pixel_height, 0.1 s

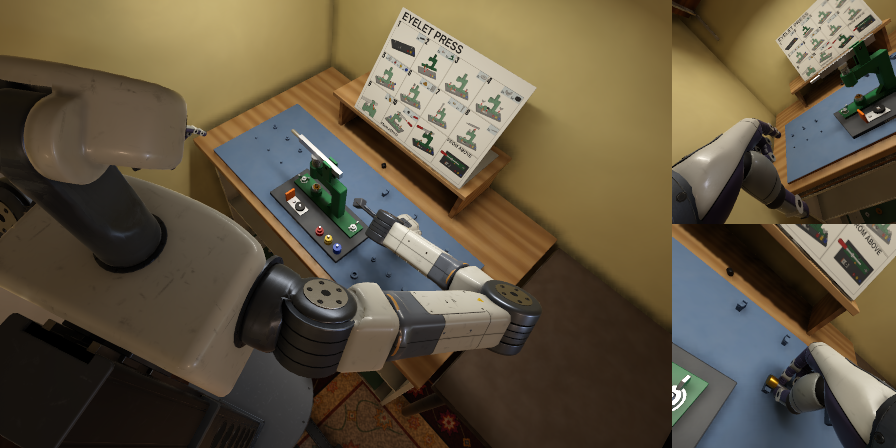R 217 927 512, 0 100 -1, 75 0 67, 0, tips 15 38 124, 16 56 126, 6 44 72, -10 40 64, -21 39 58. L -350 740 662, 23 94 25, -64 34 -69, 71, tips 15 12 123, 15 -105 123, 6 -44 74, -10 -41 66, -22 -40 59. Base. Camera 961, 4 86 52, 100 -5 0

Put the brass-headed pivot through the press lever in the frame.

R395234058500497500500t501510496i501491496m500500497r500500498l501500497 L187148221500500500501i500500500m500500500r500500500l500500500 B500500500
